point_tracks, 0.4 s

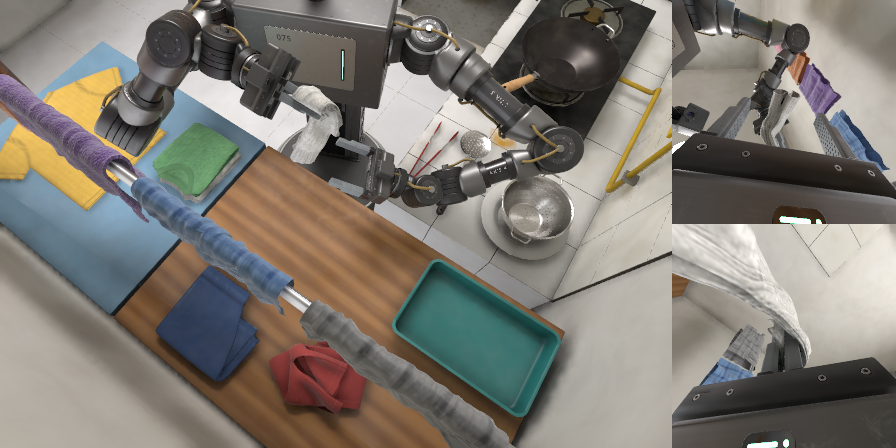R -34 -189 660, 81 54 -23, 49 -84 -24, 4. L 6 -133 867, -91 -28 -30, -16 91 -37, 90. Base. Camera 1751, -1 -38 -93
0: (258.2, 74.8, 0.688)
1: (310.6, 114.6, 0.663)
2: (317.6, 101.4, 0.657)
10: (386.5, 178.8, 0.903)
11: (333.8, 183.7, 0.846)
12: (341.8, 140.1, 0.887)
base: (0.000, 0.000, 0.000)

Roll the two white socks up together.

0: (258.1, 74.7, 0.688)
1: (311.1, 113.5, 0.662)
2: (317.0, 102.4, 0.658)
10: (379.4, 161.1, 0.906)
11: (332.9, 175.1, 0.835)
12: (328.8, 131.1, 0.877)
